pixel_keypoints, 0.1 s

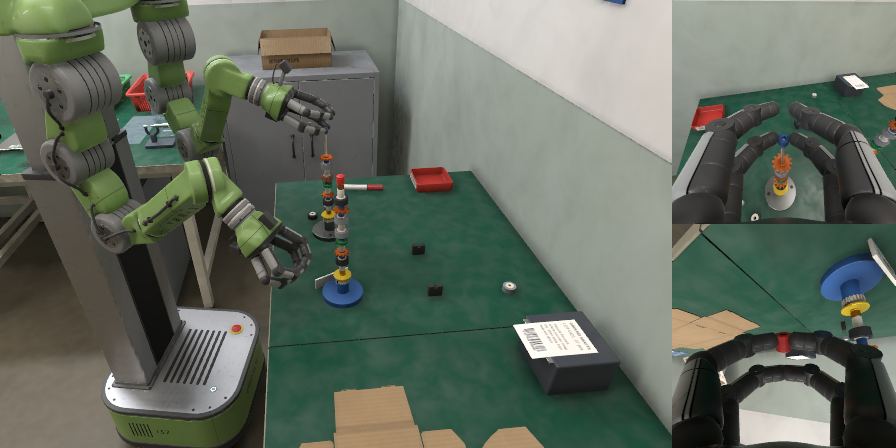R -66 98 861, 70 71 12, 40 -51 76, 7, tips 18 -12 130, 18 12 130, -18 5 129, -18 -5 130. L -24 -236 1031, 92 38 5, -18 54 -82, 8, tips 18 12 147, 18 -12 146, -18 -13 147, -18 13 147. Base. Camera 678, -2 -84 -55

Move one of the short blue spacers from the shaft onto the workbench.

R420509500462580503467571497t500516489i498475480m500476481r500524481 L437302486485336489488331484t500500500i500500500m500501500r500499500 B500500500
